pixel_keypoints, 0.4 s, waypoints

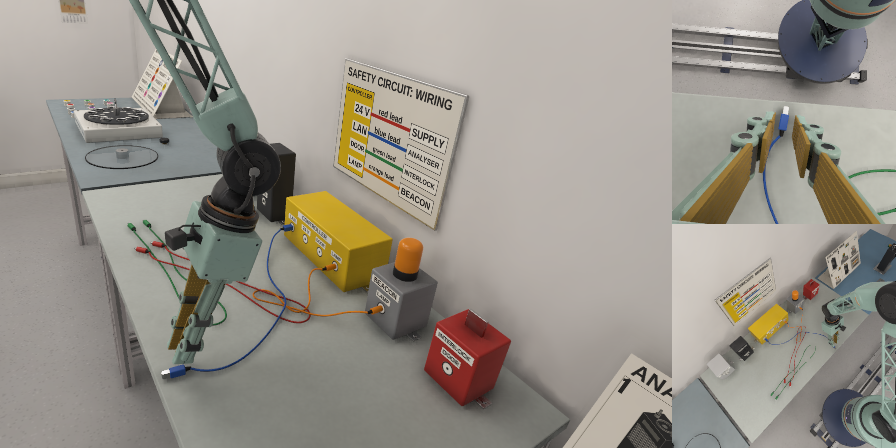R -261 204 764, -38 88 28, -50 -45 74, 26. Base. Camera 626, 11 -88 -46

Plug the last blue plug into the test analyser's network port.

R369615525353714524346688523 B500500500
